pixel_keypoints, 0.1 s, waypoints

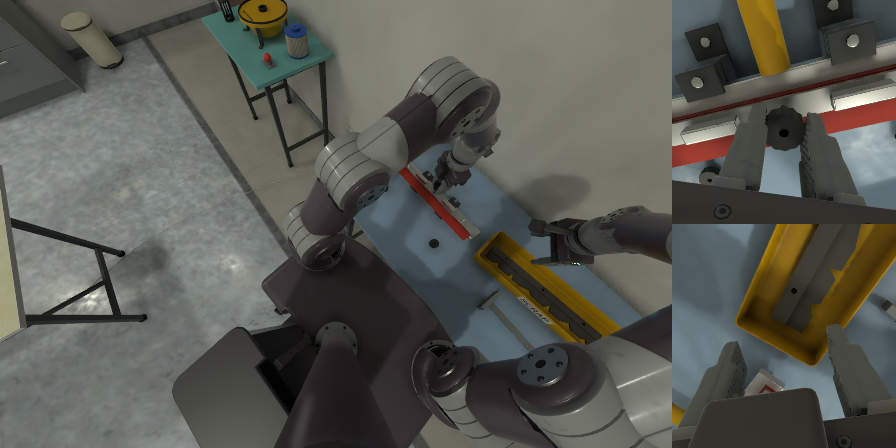R 536 63 590, 16 24 96, -18 96 -21, 65. L 337 -123 730, 0 38 93, 16 91 -37, 28. Base. Camera 734, 0 -38 -93

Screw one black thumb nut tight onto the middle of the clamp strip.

R741523501701511500701558501 L619411511602453512599438507 B500500500
